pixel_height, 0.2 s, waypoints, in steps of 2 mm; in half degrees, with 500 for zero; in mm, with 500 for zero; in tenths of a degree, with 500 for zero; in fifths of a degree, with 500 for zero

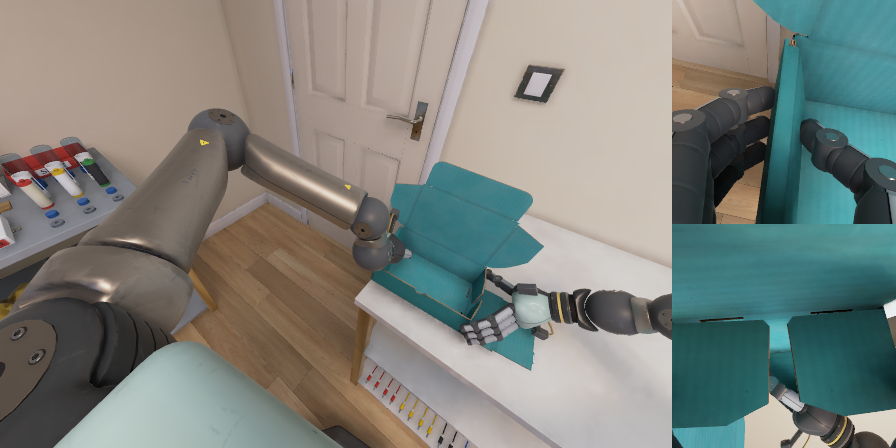R 328 548 307, -71 57 41, -51 0 -86, 126, tips 0 -95 132, 23 93 134, 0 94 134, -23 94 134. L 160 525 461, 39 66 64, 86 -1 -52, 16, tips 0 18 144, 23 -14 146, 0 -16 147, -23 -18 147. Base. Head 29 43. Camera 1392, 0 69 72, 100 0 0

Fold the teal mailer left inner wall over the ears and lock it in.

R471300422t500500500i500500500m500499500r500500500 L392245434500500500485t500480492i500510497m500511496r500512496
